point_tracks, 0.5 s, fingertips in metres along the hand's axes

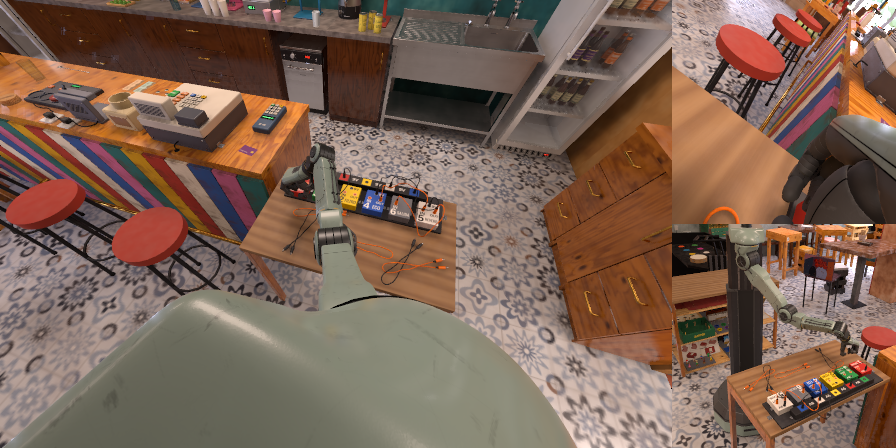R -168 -121 963, 0 55 83, -96 -24 16, 6, tips 22 38 129, 24 75 130, 8 52 90, -13 48 80. Base. Head 38 57. Camera 817, 0 -55 -83
0: (291.3, 174.5, 0.862)
1: (298.7, 195.6, 0.960)
2: (293.1, 194.3, 0.965)
3 thumb: (0.022, 0.038, 0.129)
4 index: (0.024, 0.075, 0.130)
5 middle: (0.008, 0.052, 0.090)
6 ring: (-0.013, 0.048, 0.080)
base: (0.000, 0.000, 0.000)
head: (0.655, 0.988)

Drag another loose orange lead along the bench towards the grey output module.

0: (289.5, 184.9, 0.892)
1: (296.7, 204.7, 0.989)
2: (291.6, 202.8, 0.994)
4 index: (0.024, 0.074, 0.130)
6 ring: (-0.013, 0.048, 0.079)
head: (0.653, 0.988)
